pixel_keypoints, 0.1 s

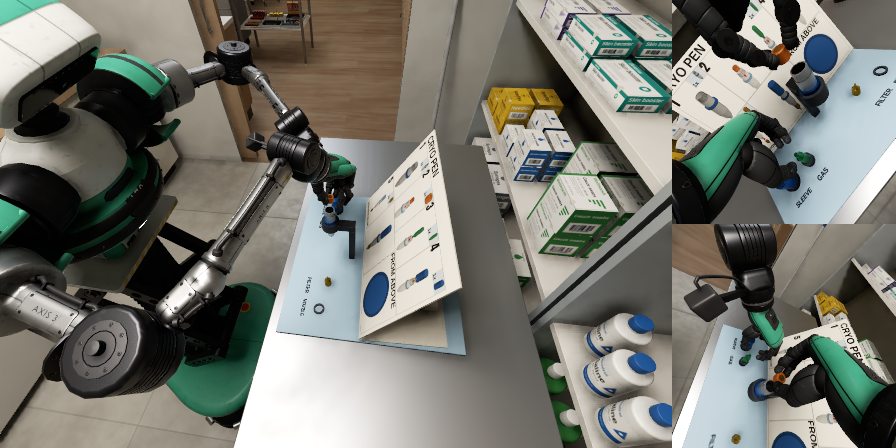R -15 -63 680, 5 63 78, 50 -69 52, 11, tips 15 32 124, 24 57 125, 7 59 125, -10 42 58, -22 41 53. L -11 -62 829, 3 65 76, -88 -34 32, 29, tips 15 -25 124, 23 -69 125, 6 -69 125, -10 -40 66, -22 -39 59. Base. Camera 704, -3 -64 -77

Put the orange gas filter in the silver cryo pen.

R490393500492463504496454496t500506499i499497499m500496498r500500500l500500500 L493412500485460501504469498t500500500i500500500m500500500r499500500l500500500 B500500500
